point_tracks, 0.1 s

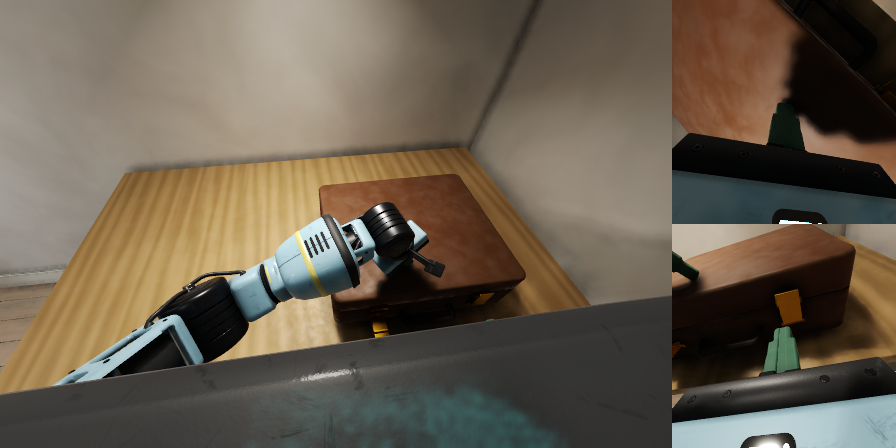R 344 226 569, -14 -52 84, 99 -10 10, 0. L 168 86 608, 40 36 84, -74 67 6, 0. Base. Head -8 50. Camera 1429, 0 -64 -76
0: (534.0, 382.0, 0.467)
1: (486.8, 326.1, 0.568)
2: (495.2, 324.8, 0.570)
10: (396.1, 244.3, 0.507)
11: (403.1, 262.1, 0.608)
12: (409.5, 256.5, 0.607)
base: (0.000, 0.000, 0.000)
head: (-0.140, 0.872)

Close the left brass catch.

0: (532.4, 382.1, 0.468)
1: (485.5, 326.2, 0.569)
2: (493.9, 324.9, 0.571)
10: (395.6, 247.1, 0.516)
11: (402.1, 264.7, 0.617)
12: (408.4, 259.2, 0.616)
head: (-0.141, 0.872)
